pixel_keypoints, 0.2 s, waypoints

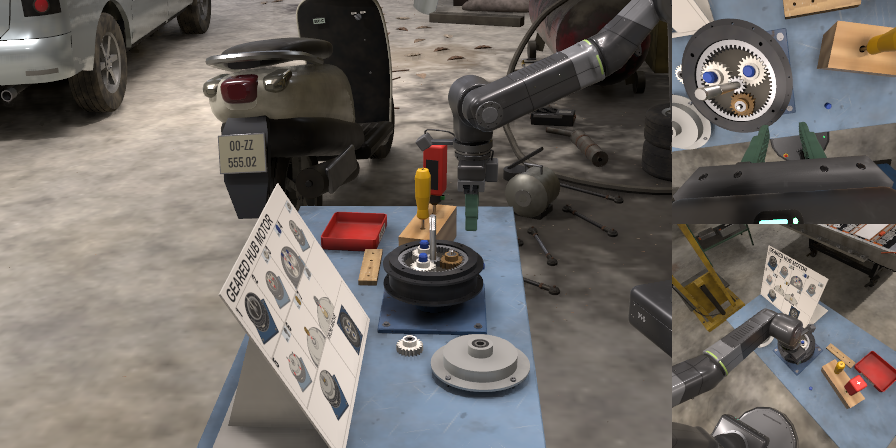R 248 -10 1712, 5 92 39, 18 -39 90, 42. Base. Camera 806, -4 -92 -38

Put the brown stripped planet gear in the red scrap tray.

R628404476626508475629489476 B500500500
